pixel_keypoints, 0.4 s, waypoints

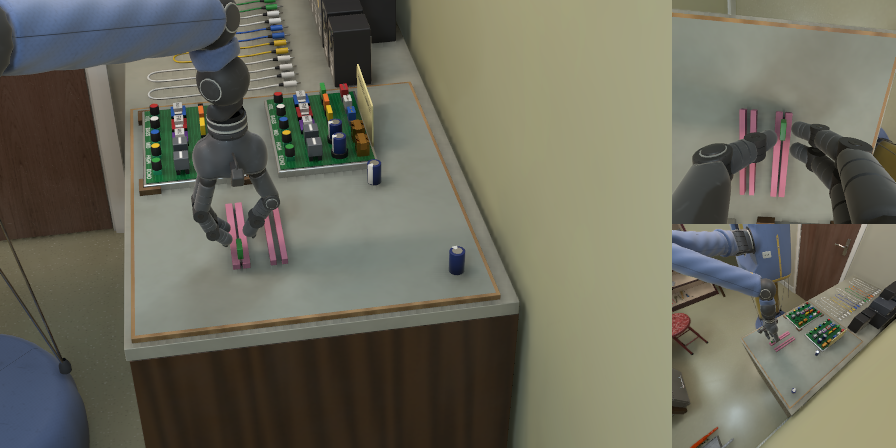R -156 5 1758, 2 81 59, -99 12 -12, 17, tips 0 -20 176, 15 19 178, -15 19 178. Base. Camera 1112, -3 -81 -59

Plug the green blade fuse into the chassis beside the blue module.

R397431509412522509392525509t500501499i500500500m500500500 B500500500
